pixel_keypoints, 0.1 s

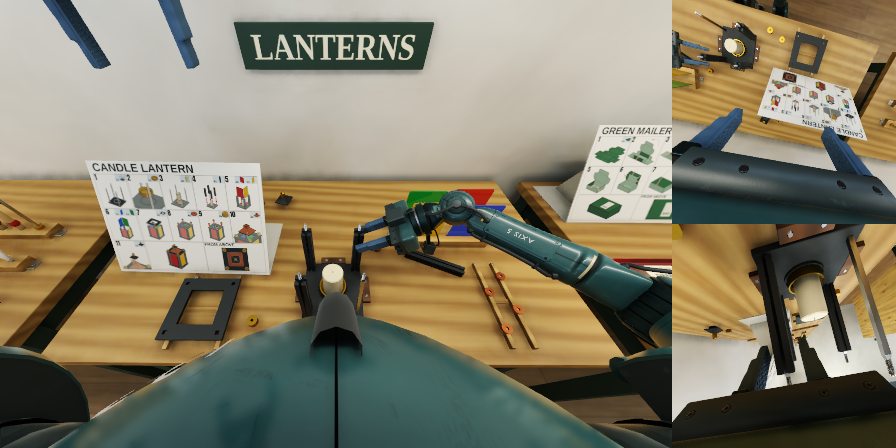R 59 35 527, -87 32 38, -1 75 -66, 40. L -250 -217 290, 0 66 75, -100 0 0, 110. Base. Head 0 49. Camera 566, 0 -66 -75

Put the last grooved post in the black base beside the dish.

R578495495525503500527537491 B500500500
